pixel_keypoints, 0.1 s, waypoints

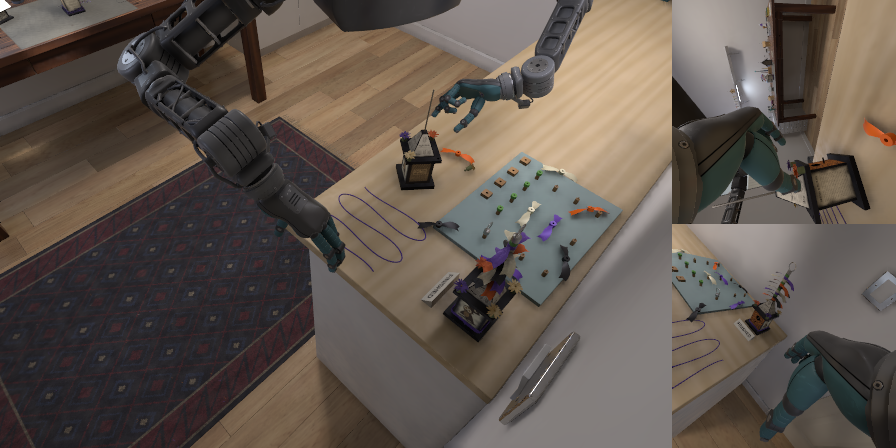R -48 33 733, -1 62 78, 90 34 -26, 96, tips 15 -12 123, 21 106 124, 4 106 125, -13 107 122. L 283 -265 1071, -66 74 9, 66 64 -40, 38, tips 15 -12 126, 17 -84 127, 5 -46 94, -10 -40 66. Base. Camera 1612, 1 -62 -79

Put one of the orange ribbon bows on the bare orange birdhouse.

R469456499t500500500r500500500 L642288500626359492595327508t500522498i505480498m499455530r500500499 B500500500
